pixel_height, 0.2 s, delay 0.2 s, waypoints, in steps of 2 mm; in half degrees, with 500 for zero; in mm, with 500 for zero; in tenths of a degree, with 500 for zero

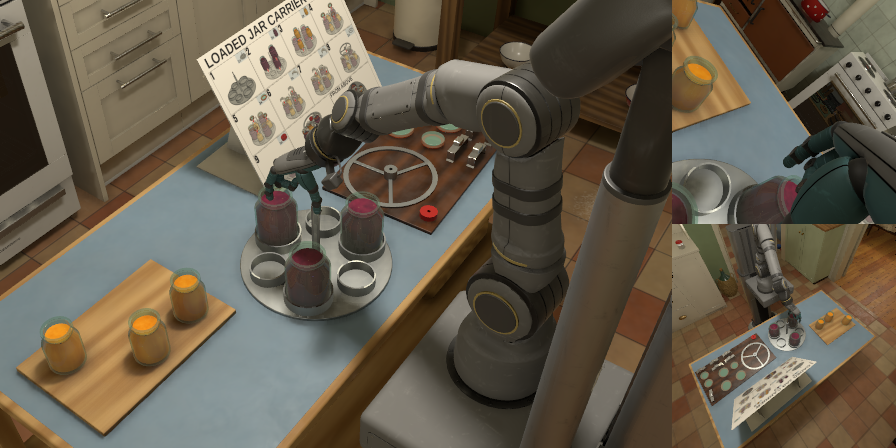R -67 845 944, 1 100 1, -92 0 39, 49, tips 13 -3 105, 13 81 105, 5 37 62. Base. Camera 1816, 0 69 73, 100 0 0

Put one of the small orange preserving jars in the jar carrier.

R252217485499492501501t500500500i500501500m500500500 B500501500
